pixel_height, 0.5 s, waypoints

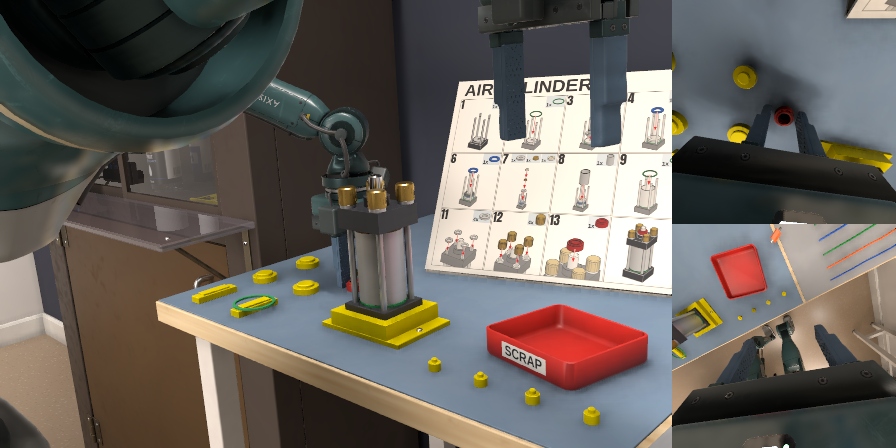R 160 60 530, 1 100 0, 48 0 -88, 82. L 3 298 937, 0 100 0, 68 0 -73, 35. Base. Camera 310, -2 22 97, 100 8 0

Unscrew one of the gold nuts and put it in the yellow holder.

L352254050500501499499 B500500500
